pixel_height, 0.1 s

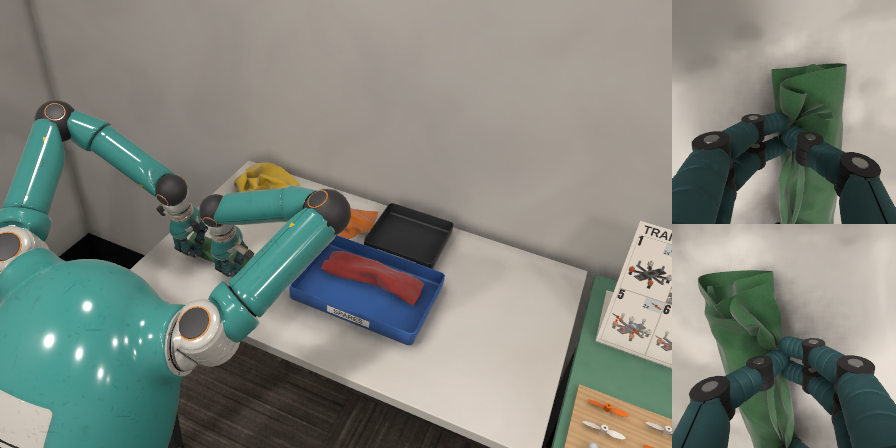R -199 1126 1179, 11 96 24, -54 26 -80, 0, tips 0 -5 145, 12 4 146, -12 4 146. L -309 1126 1249, 11 96 24, 54 -26 80, 0, tips 0 7 145, 12 -5 146, -12 -4 146. Base. Camera 1163, 3 64 77, 100 -5 0

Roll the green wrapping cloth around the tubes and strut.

R234267037500500500519t500486501i500514501m500514501 L194247037500500500519t500513501i500487501m500486501 B500500500
